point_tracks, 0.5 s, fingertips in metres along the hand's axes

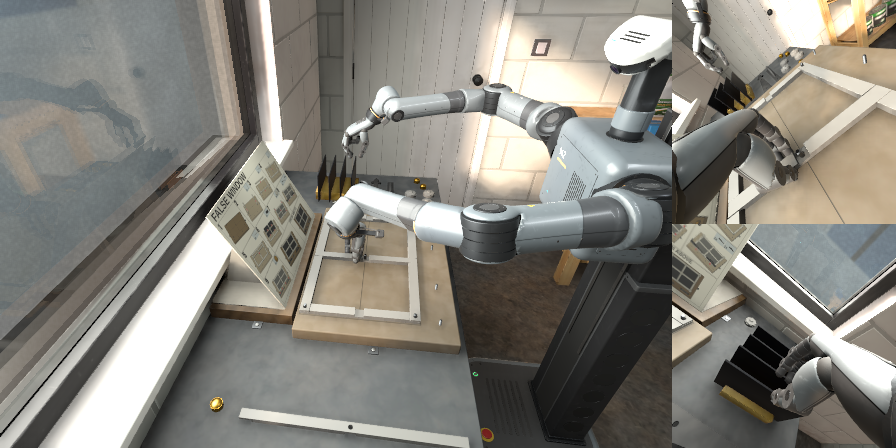R 71 -255 1402, 0 83 56, -99 -7 12, 19, tips 17 29 124, 25 64 125, 6 64 124, -13 40 67. L 61 85 1107, 3 82 57, -20 57 -80, 14, tips 17 -27 124, 24 -57 125, 6 -57 124, -13 -55 121. Base. Camera 718, -1 -82 -57
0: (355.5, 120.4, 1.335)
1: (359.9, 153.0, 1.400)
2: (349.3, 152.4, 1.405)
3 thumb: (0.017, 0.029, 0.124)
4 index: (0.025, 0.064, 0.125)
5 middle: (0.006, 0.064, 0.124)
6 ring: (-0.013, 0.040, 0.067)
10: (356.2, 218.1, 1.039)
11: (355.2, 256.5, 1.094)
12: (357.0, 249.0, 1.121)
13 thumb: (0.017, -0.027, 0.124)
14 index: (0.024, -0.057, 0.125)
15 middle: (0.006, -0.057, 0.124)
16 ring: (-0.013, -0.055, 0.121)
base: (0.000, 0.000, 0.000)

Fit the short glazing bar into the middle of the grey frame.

0: (355.4, 122.8, 1.339)
1: (359.7, 155.1, 1.404)
2: (349.3, 154.5, 1.408)
3 thumb: (0.016, 0.029, 0.124)
4 index: (0.025, 0.064, 0.124)
10: (356.1, 218.6, 1.038)
11: (355.5, 255.4, 1.099)
12: (356.5, 251.0, 1.115)
13 thumb: (0.019, -0.045, 0.119)
14 index: (0.024, -0.047, 0.121)
15 middle: (0.006, -0.055, 0.123)
16 ring: (-0.013, -0.053, 0.119)
base: (0.000, 0.000, -0.001)
